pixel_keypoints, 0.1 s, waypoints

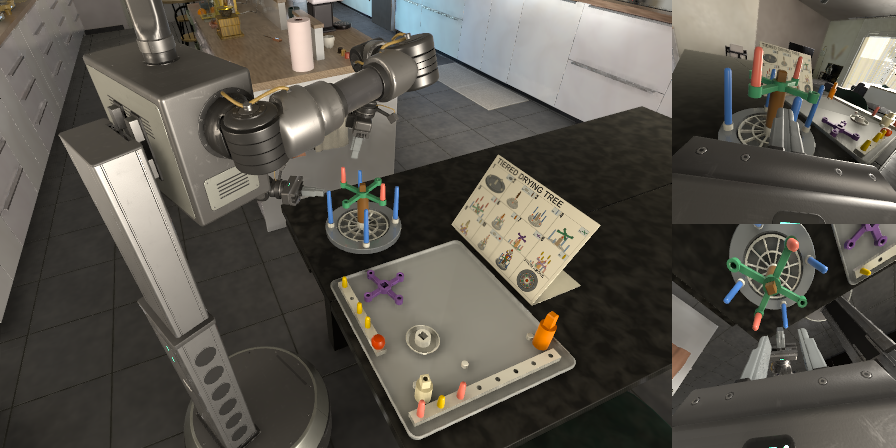R 56 -223 1256, -19 75 63, -1 64 -77, 39. L -52 -106 1394, 98 9 -19, -20 64 -74, 0. Base. Camera 1753, -5 -77 -64

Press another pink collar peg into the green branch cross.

R547362441535409446537425444 L444462449481463460480455466 B500500501
